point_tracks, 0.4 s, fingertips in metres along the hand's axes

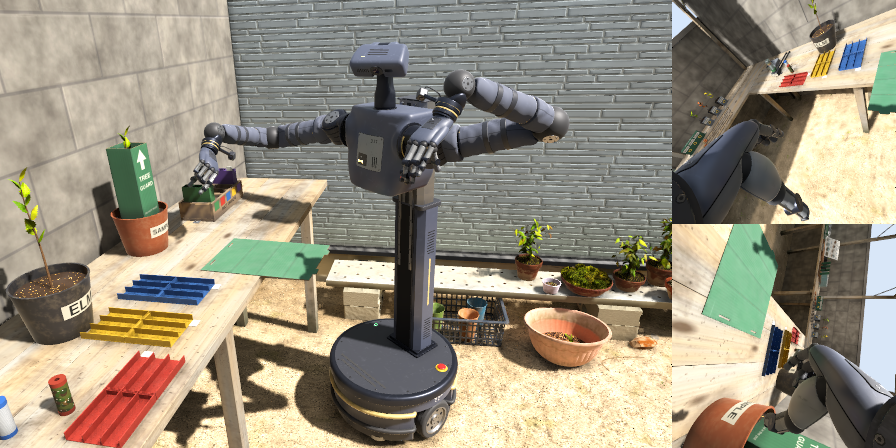R -473 -125 1611, -57 81 -11, 61 34 -71, 48, tips 15 4 124, 15 90 125, 6 44 74, -10 40 66, -21 39 60. L 207 -125 1153, 4 92 39, 79 -26 55, 96, tips 15 12 123, 21 -106 124, 4 -106 125, -13 -107 122, -28 -104 102. Base. Camera 688, -4 -92 -39
0: (216.7, 158.0, 1.623)
1: (191.5, 183.4, 1.635)
2: (199.6, 189.1, 1.587)
3 thumb: (0.015, 0.004, 0.124)
4 index: (0.015, 0.090, 0.125)
5 middle: (0.006, 0.044, 0.074)
6 ring: (-0.010, 0.040, 0.066)
7 little: (-0.021, 0.039, 0.060)
10: (422.1, 121.9, 1.107)
11: (436.4, 166.9, 1.185)
12: (403.3, 176.6, 1.121)
13 thumb: (0.015, 0.012, 0.123)
14 index: (0.021, -0.106, 0.124)
15 middle: (0.004, -0.106, 0.125)
16 ring: (-0.013, -0.107, 0.122)
17 little: (-0.028, -0.104, 0.102)
base: (0.000, 0.000, 0.000)

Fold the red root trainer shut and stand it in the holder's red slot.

0: (216.8, 157.9, 1.624)
1: (191.6, 183.3, 1.635)
2: (199.7, 189.0, 1.587)
10: (421.6, 121.9, 1.107)
11: (436.0, 166.8, 1.186)
12: (402.9, 176.5, 1.122)
base: (0.000, 0.000, 0.193)
